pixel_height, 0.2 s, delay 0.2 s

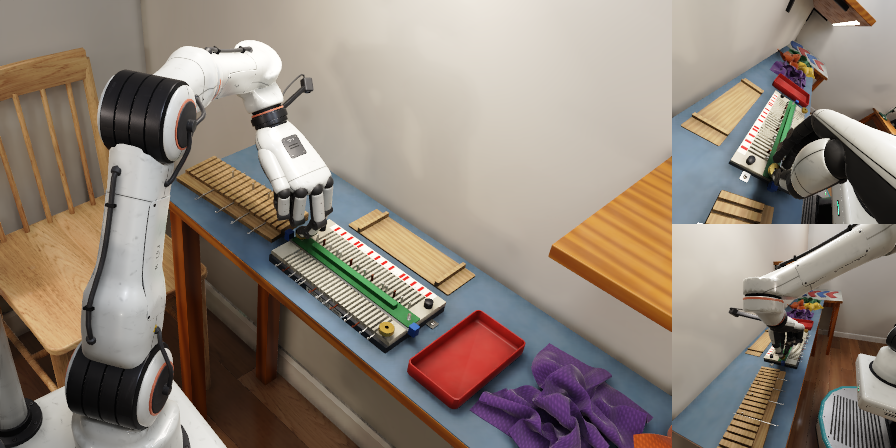R 9 866 1088, 1 100 1, 64 0 -76, 8, tips 21 52 176, 34 82 178, 9 82 178, -14 57 94, -30 56 84. Base. Camera 936, 5 62 78, 100 -8 0

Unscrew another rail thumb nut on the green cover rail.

R302220069499609501501i500500501m500501500r500500500l500500499 B500500500
